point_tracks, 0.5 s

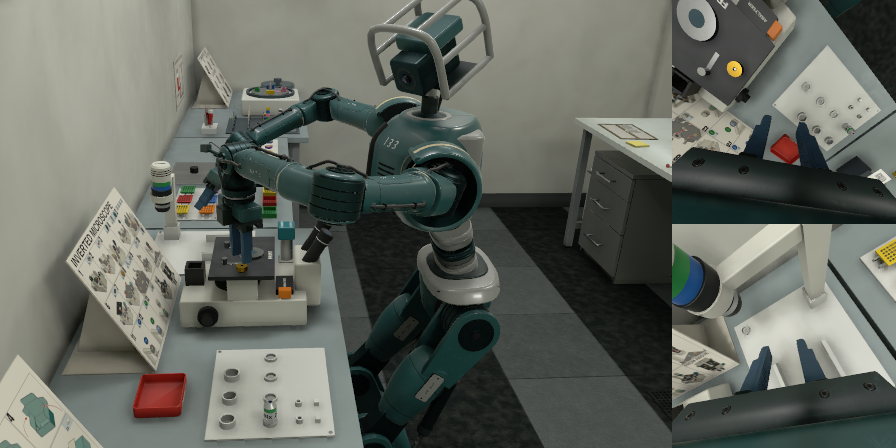R -379 -58 1886, -58 76 30, 16 -25 96, 36. L -197 61 1392, -2 92 40, 57 34 -75, 36. Base. Camera 847, 3 -92 -39
0: (223.6, 169.2, 1.851)
1: (197.7, 204.6, 1.859)
2: (204.7, 200.3, 1.913)
10: (238.2, 198.9, 1.344)
11: (246.7, 257.4, 1.371)
12: (234.5, 247.5, 1.412)
base: (0.000, 0.000, 0.000)

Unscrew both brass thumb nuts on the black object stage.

0: (230.2, 163.6, 1.741)
1: (215.3, 207.3, 1.762)
2: (228.6, 203.3, 1.809)
10: (239.1, 200.0, 1.379)
11: (242.1, 257.9, 1.402)
12: (240.6, 246.5, 1.452)
